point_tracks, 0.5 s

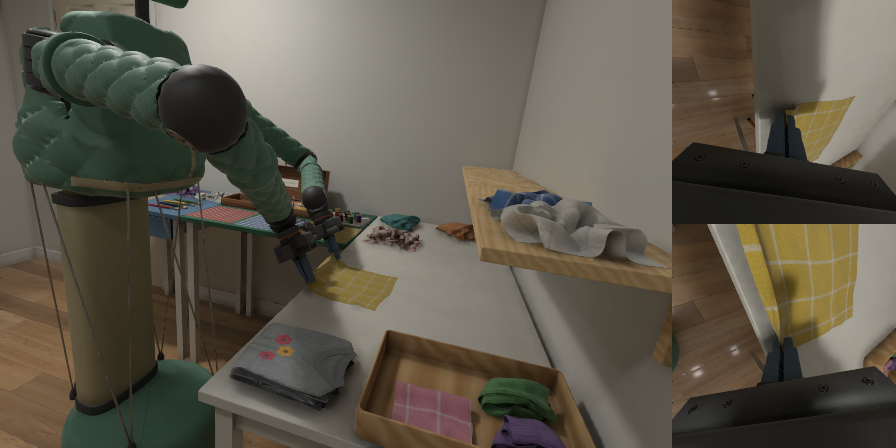R -73 153 991, 42 91 4, 83 -37 -42, 3. L 0 107 1186, 35 93 -10, 81 -36 -47, 2. Base. Camera 1213, 8 -96 -25
0: (290.4, 238.9, 0.987)
1: (305.5, 279.2, 0.996)
2: (312.0, 276.7, 0.986)
10: (322.4, 221.6, 1.198)
11: (337.6, 254.1, 1.181)
12: (332.3, 256.2, 1.191)
base: (0.000, 0.000, 0.000)

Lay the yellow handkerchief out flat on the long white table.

0: (285.4, 238.2, 0.992)
1: (299.6, 278.8, 1.002)
2: (308.0, 275.5, 0.989)
10: (319.9, 221.4, 1.203)
11: (335.9, 253.5, 1.183)
12: (328.7, 256.3, 1.197)
base: (0.000, 0.000, -0.001)
